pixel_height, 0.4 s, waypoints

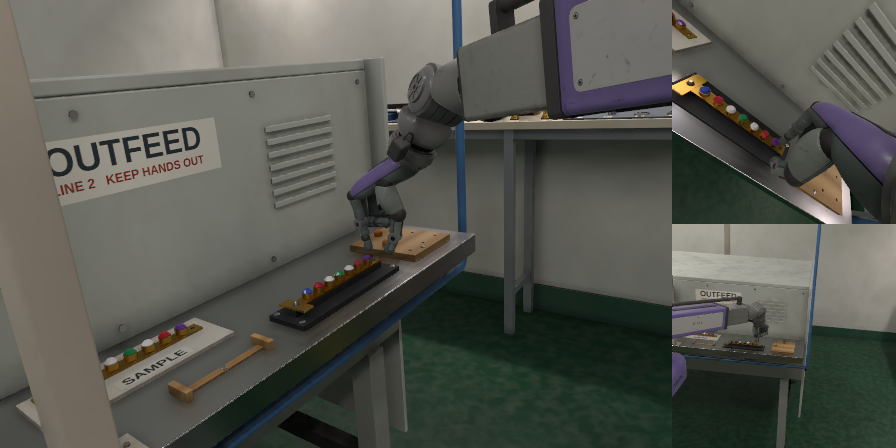R 40 240 713, 3 100 -3, -78 4 62, 8, tips 15 29 122, 15 66 123, 7 36 86, -9 32 78, -18 32 70. Base. Camera 294, -3 28 96, 100 9 0

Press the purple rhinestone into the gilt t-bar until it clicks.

R379216099500500500505t500496500i500504500m500500500r500500499l500500500 B500500500
